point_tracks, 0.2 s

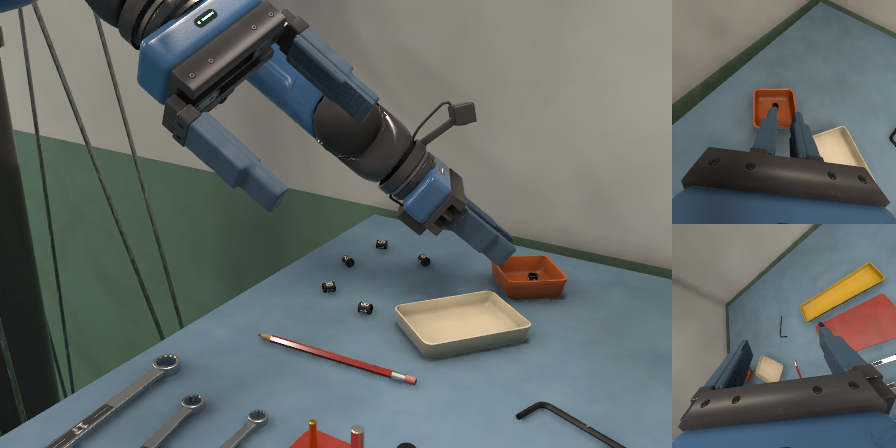R -15 -56 479, 74 67 -2, -59 64 -48, 94. L 186 25 789, 78 61 14, -12 36 -92, 21. Camera 371, 0 -93 -37
0: (186.5, 28.2, 0.482)
1: (360.7, 96.7, 0.507)
2: (260.7, 193.0, 0.452)
10: (417.8, 179.5, 0.773)
11: (499.3, 251.7, 0.770)
12: (495.8, 237.6, 0.808)

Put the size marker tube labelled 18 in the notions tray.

0: (186.4, 28.3, 0.482)
1: (360.7, 96.8, 0.507)
2: (260.6, 193.2, 0.452)
10: (373.1, 180.4, 0.770)
11: (453.9, 256.7, 0.753)
12: (456.6, 238.7, 0.801)
